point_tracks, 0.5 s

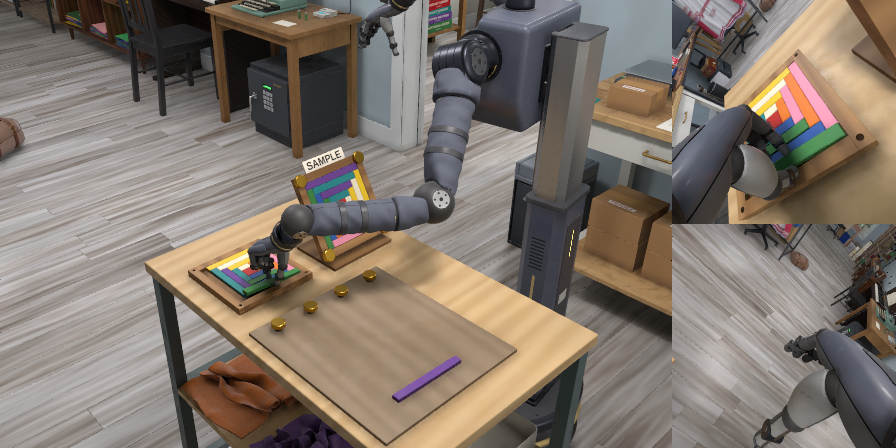R 119 -491 2021, 2 86 51, -76 -32 57, 96, tips 15 -12 123, 21 106 124, 4 106 125, -13 107 122, -28 104 102. L -147 126 1688, -4 89 46, 67 36 -65, 6, tips 15 -32 124, 15 -62 124, 7 -44 67, -10 -41 59, -21 -41 54. Base. Camera 992, -2 -86 -51
0: (378.0, 3.4, 1.961)
1: (394.4, 50.8, 1.988)
2: (361.3, 43.4, 2.054)
3: (0.015, -0.012, 0.123)
4: (0.021, 0.106, 0.124)
5: (0.004, 0.106, 0.125)
6: (-0.013, 0.107, 0.122)
7: (-0.028, 0.104, 0.102)
10: (271.9, 231.4, 1.633)
11: (275.2, 279.1, 1.680)
12: (268.4, 274.6, 1.696)
13: (0.015, -0.032, 0.124)
14: (0.015, -0.062, 0.124)
15: (0.007, -0.044, 0.067)
16: (-0.010, -0.041, 0.059)
17: (-0.021, -0.041, 0.054)
base: (0.000, 0.000, 0.000)

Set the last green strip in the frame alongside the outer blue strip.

0: (378.2, 3.2, 1.961)
1: (394.5, 50.7, 1.989)
2: (361.5, 43.3, 2.054)
10: (273.0, 230.7, 1.635)
11: (275.9, 278.3, 1.683)
12: (269.8, 274.2, 1.698)
13: (0.015, -0.033, 0.124)
14: (0.015, -0.060, 0.124)
15: (0.007, -0.044, 0.066)
